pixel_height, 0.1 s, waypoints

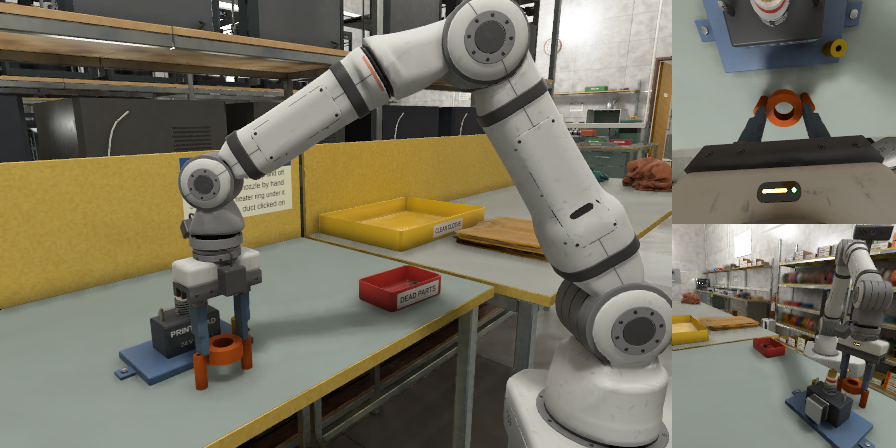R -164 296 592, -1 100 0, 71 0 71, 52. Base. Camera 358, 0 22 98, 100 1 0

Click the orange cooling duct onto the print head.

R220315095500501499490 B499500500
